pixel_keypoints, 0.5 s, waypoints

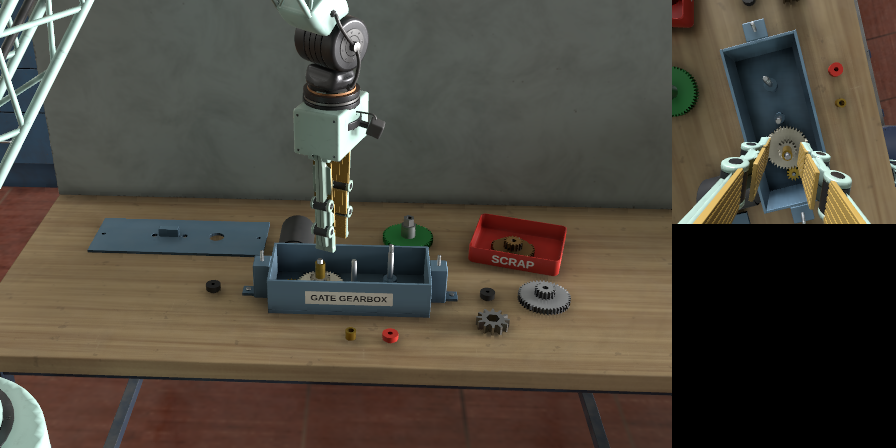R -6 11 1486, 0 86 50, -42 46 -79, 40. Base. Camera 884, 1 -87 -50

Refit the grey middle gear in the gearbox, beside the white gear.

R616414494615494496606521491 B500500500
